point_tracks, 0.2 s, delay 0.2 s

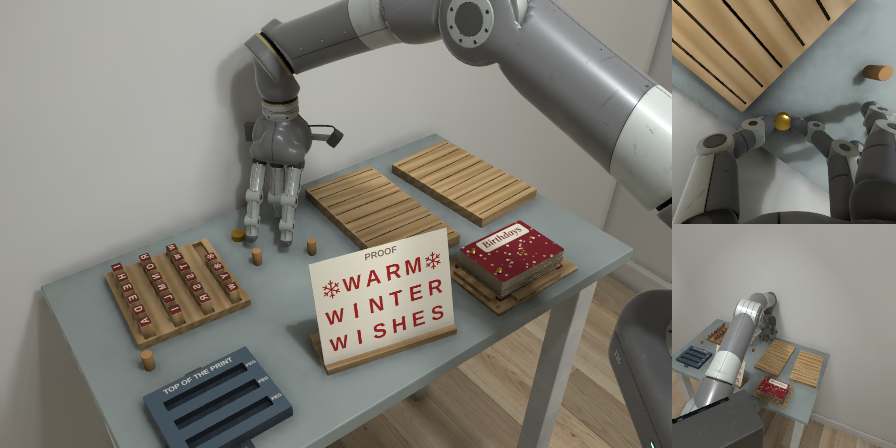R -88 -39 1168, 1 81 58, -23 57 -79, 21, tips 0 -25 175, 30 106 170, 0 19 177, -30 106 170. Base. Camera 692, -2 -80 -60
0: (282.1, 142.2, 1.098)
1: (289.6, 195.0, 1.184)
2: (282.9, 207.4, 1.152)
3: (0.000, -0.025, 0.175)
4: (0.030, 0.106, 0.170)
5: (0.000, 0.019, 0.177)
6: (-0.030, 0.106, 0.170)
base: (0.000, 0.000, 0.000)

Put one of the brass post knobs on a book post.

0: (285.4, 108.7, 1.059)
1: (291.6, 168.0, 1.140)
2: (286.9, 175.6, 1.119)
3: (0.000, -0.023, 0.174)
4: (0.030, 0.106, 0.171)
5: (0.000, 0.015, 0.176)
